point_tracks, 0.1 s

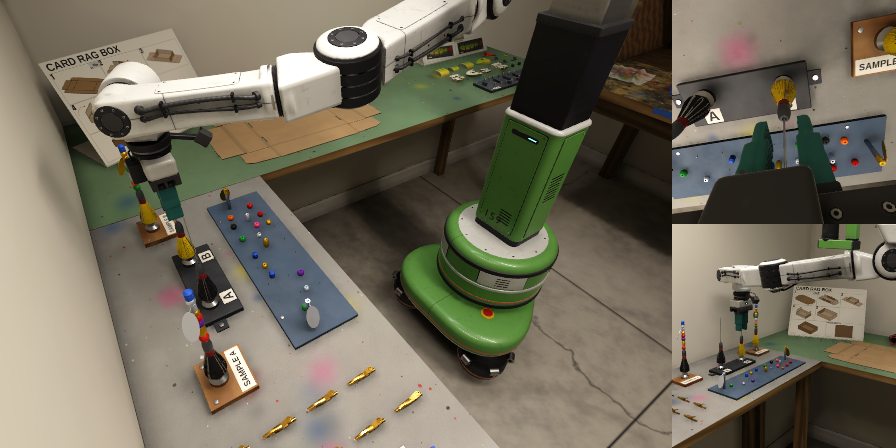R -310 -31 749, 0 76 65, -54 -55 64, 25. Base. Camera 1447, 0 -76 -65
0: (152.2, 151.0, 0.671)
1: (174.4, 212.9, 0.735)
2: (167.7, 200.5, 0.764)
base: (0.000, 0.000, 0.000)

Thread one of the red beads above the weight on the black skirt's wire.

0: (153.9, 150.3, 0.672)
1: (175.9, 212.2, 0.736)
2: (169.2, 199.9, 0.764)
